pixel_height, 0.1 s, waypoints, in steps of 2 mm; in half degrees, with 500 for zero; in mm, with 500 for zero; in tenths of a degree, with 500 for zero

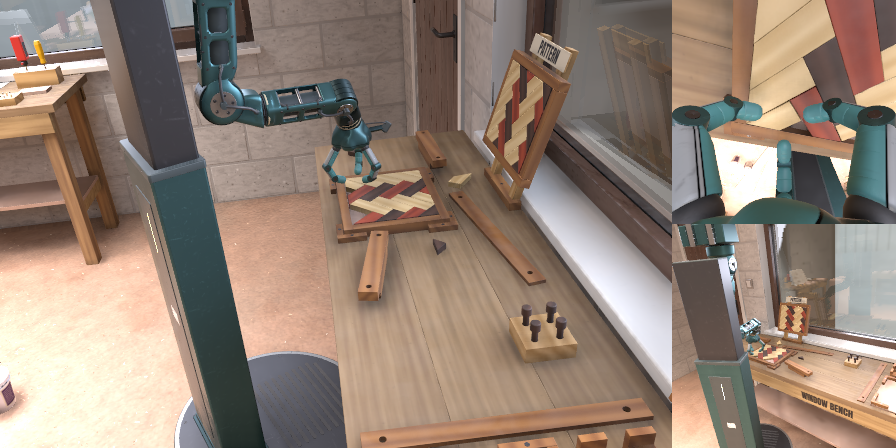R -13 639 1376, 1 100 -1, -21 0 -98, 50, tips 0 -35 139, 28 16 137, -28 16 137. Base. Camera 1479, -5 48 88, 100 10 0

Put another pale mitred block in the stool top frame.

R354170429500502500498t500503498i499499499m501499500 B500500500
